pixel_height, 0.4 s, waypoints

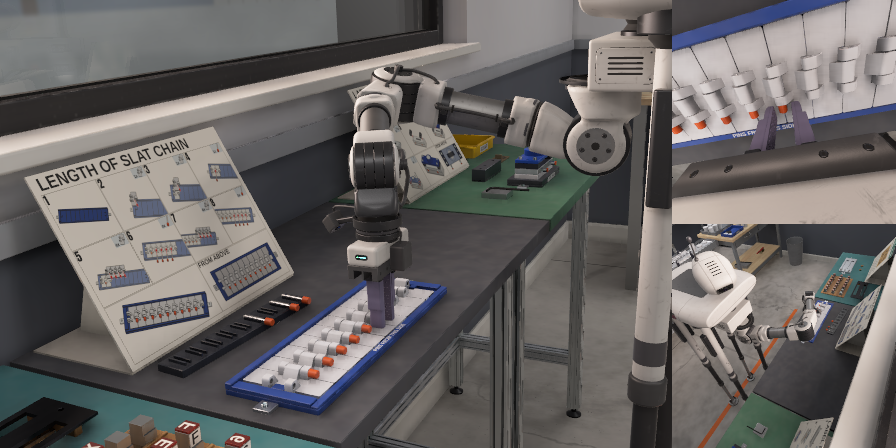R 44 451 1076, 1 100 -1, 47 1 88, 21. Base. Camera 477, -1 28 96, 100 5 0

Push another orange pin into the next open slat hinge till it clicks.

R369282075500501500503 B500500500
